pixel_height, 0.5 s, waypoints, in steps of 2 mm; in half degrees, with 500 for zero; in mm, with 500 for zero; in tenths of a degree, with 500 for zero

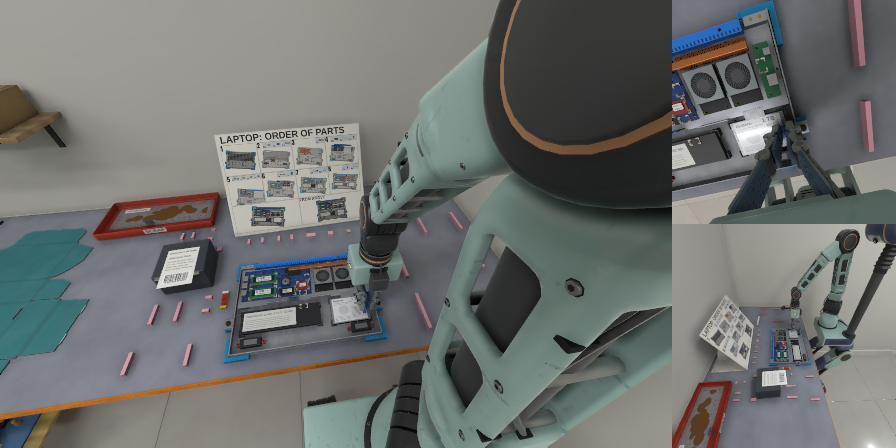R 73 554 307, -1 100 -1, 99 1 15, 8. Base. Camera 1383, 0 69 72, 100 0 0

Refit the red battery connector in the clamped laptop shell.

R365294430500498500540 B500500500
